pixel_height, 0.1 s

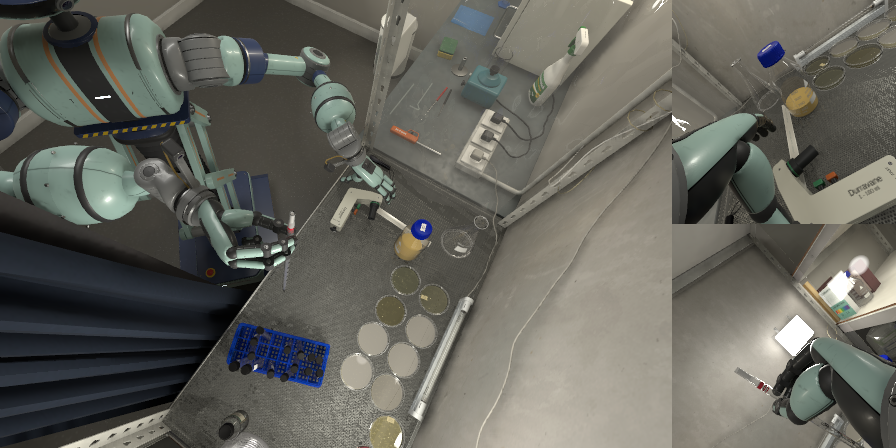R -52 441 163, 99 14 7, 8 -9 -99, 3, tips 15 37 124, 23 55 125, 6 55 125, -10 43 56. L 131 856 474, -2 100 1, -91 -2 42, 96, tips 15 35 108, 21 -126 110, 4 -128 111, -13 -128 107. Camera 945, 4 92 39, 100 -5 0

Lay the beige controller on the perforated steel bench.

R287237504500500500497t501515495i499491497m500493497r500500500 L363195066500500500500t500499500i500502501m500502501r500500501
